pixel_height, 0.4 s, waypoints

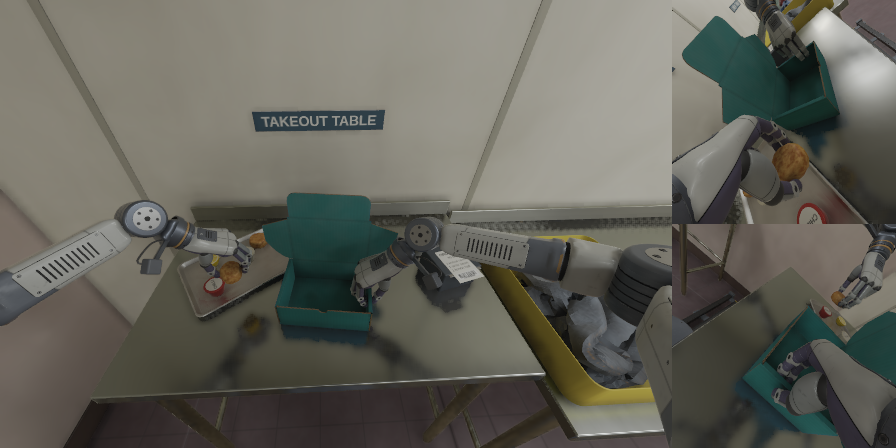R 83 547 372, 0 100 0, -100 0 -10, 6, tips 16 36 125, 24 58 126, 6 56 125, -10 42 57, -22 41 52. L -260 489 417, 0 99 11, -95 4 -32, 48, tips 15 -15 125, 23 -79 126, 6 -77 126, -10 -42 58, -21 -41 52. Camera 615, 0 63 77, 100 0 0

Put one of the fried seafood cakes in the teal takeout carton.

R368297068500498500494t499508498i499496499m500498499r500500500l500500501 L263280131498504501483t500493499i500504499m500504498r500500500l501500500
